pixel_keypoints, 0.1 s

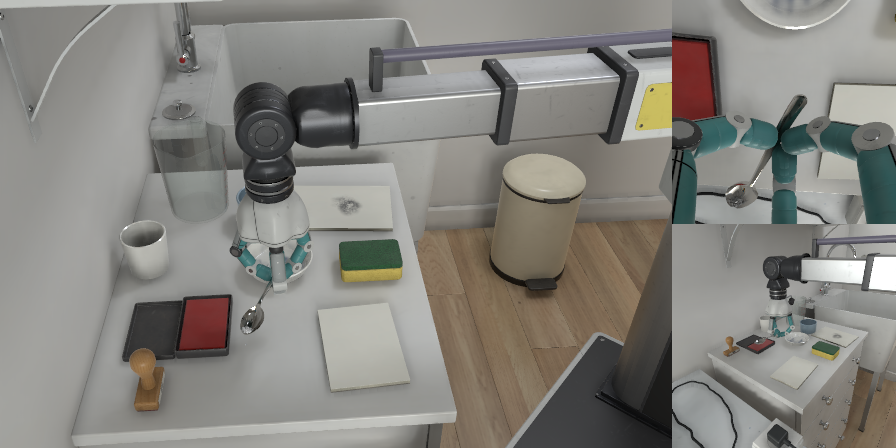R -80 78 924, 1 80 60, 94 20 -28, 4, tips 0 -14 132, 5 4 132, -9 5 132. Camera 699, -1 -80 -60

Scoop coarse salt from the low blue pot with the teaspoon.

R435469512436569513449574515t500503499i496497497m503499498
